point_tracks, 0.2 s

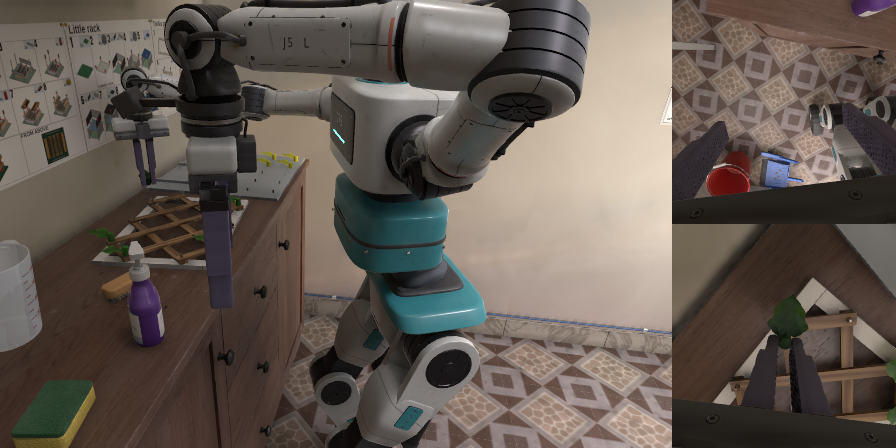R -503 -119 1256, -4 90 43, 88 -17 45, 13. L -139 50 573, -4 91 42, -20 -42 89, 128. Base. Camera 529, 4 -91 -42
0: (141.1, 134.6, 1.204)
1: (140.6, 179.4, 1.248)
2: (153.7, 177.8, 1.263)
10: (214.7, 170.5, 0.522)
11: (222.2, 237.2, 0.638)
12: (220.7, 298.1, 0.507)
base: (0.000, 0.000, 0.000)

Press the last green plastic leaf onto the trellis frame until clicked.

0: (141.9, 141.0, 1.212)
1: (144.0, 185.1, 1.258)
2: (151.9, 184.1, 1.267)
10: (214.6, 170.5, 0.522)
11: (222.1, 237.2, 0.638)
12: (220.6, 298.1, 0.507)
